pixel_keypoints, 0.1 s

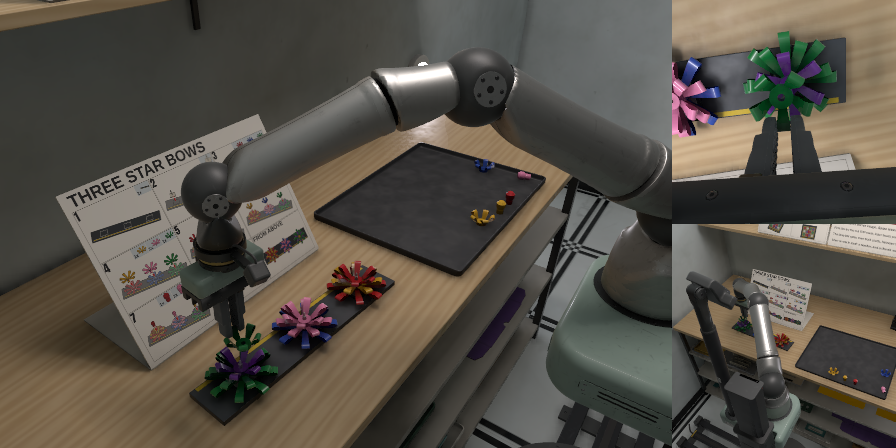R -154 149 801, 0 85 53, -68 39 -62, 11. Camera 1455, 0 -84 -53

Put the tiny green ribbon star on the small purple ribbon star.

R383564502399654500385668503
